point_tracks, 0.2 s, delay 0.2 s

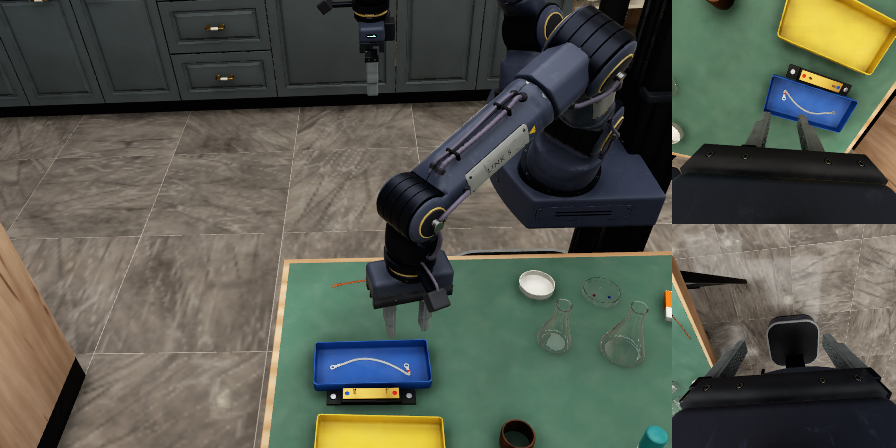R 73 -302 1205, 6 75 66, 2 -66 75, 110. L 105 147 876, 5 75 66, -98 17 -12, 39. Camera 790, -5 -75 -66
0: (370.0, 15.8, 1.126)
1: (371.7, 89.6, 1.156)
2: (370.3, 59.4, 1.254)
10: (408.7, 265.5, 0.797)
11: (386.7, 326.8, 0.872)
12: (425.3, 319.4, 0.879)

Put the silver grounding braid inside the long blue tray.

0: (370.0, 16.0, 1.126)
1: (371.6, 89.7, 1.156)
2: (370.2, 59.6, 1.254)
10: (408.9, 261.0, 0.790)
11: (383.2, 323.8, 0.864)
12: (429.3, 315.0, 0.872)
